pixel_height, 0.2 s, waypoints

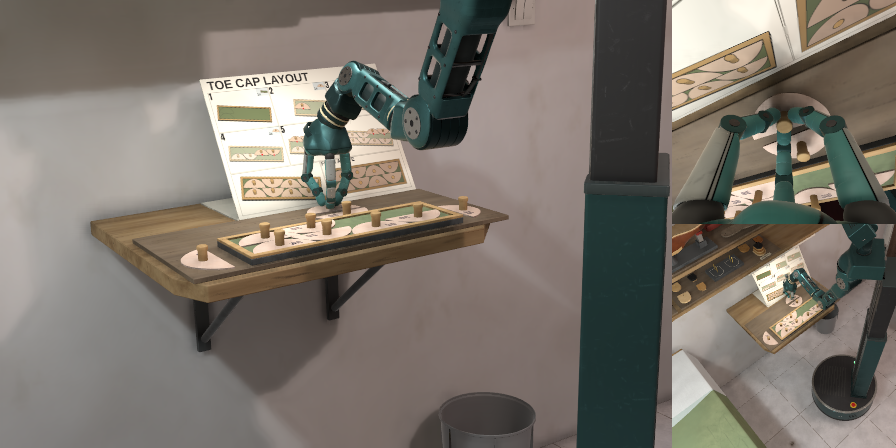R -28 427 1797, 0 100 0, 92 0 -40, 13, tips 0 -14 153, 12 7 154, -13 8 153. Base. Camera 459, -1 26 97, 100 3 0

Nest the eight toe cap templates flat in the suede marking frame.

R328191045500500500501t500526483i468482473m532482474 B500500500
